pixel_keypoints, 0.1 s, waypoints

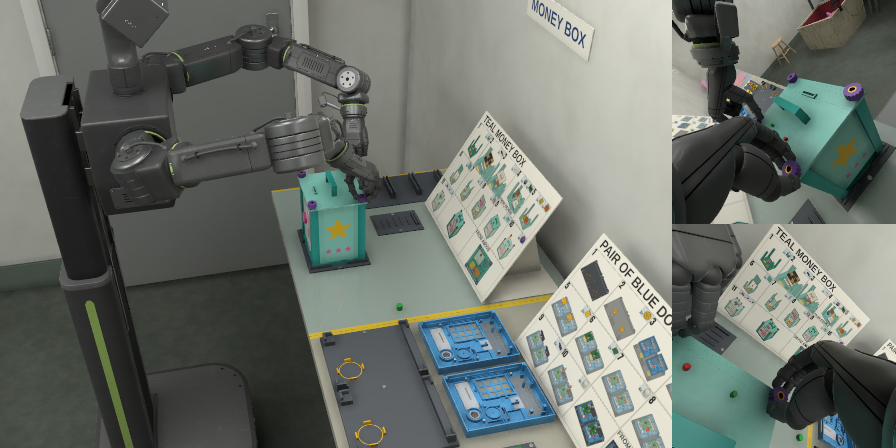R 62 -66 1662, 2 82 58, 100 -7 7, 13, tips 13 25 104, 20 50 105, 5 51 105, -8 34 48, -18 34 44. L 32 -144 1770, 2 82 58, 1 -58 82, 13, tips 12 -27 105, 20 -53 106, 5 -52 105, -8 -34 48, -18 -34 44. Base. Camera 1092, -2 -82 -58

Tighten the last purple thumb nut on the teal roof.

R526388499521456499530455499t500499500i500501500m500501500r500499500l500499501 L512345499512407497512413502t500500500i500499500m500499500r500500501l500500500 B500500500
